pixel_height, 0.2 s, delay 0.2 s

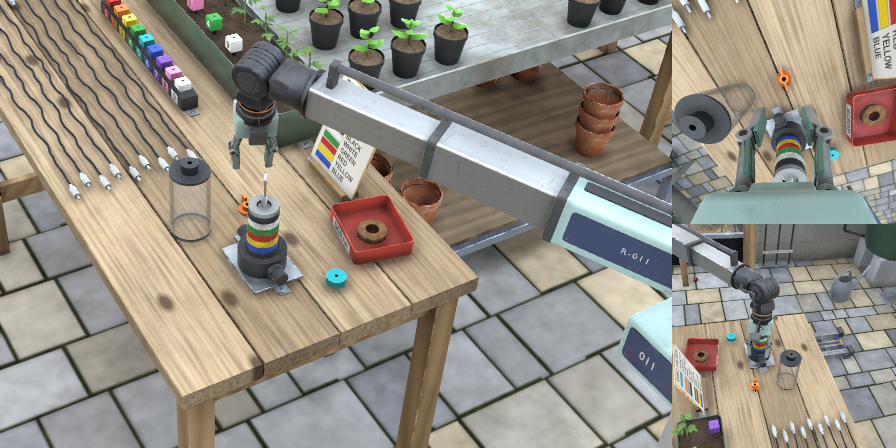R -60 1266 1582, -4 98 20, 98 0 18, 46. Base. Camera 1421, 5 67 75, 100 -7 0

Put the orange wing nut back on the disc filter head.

R248181070478505496500
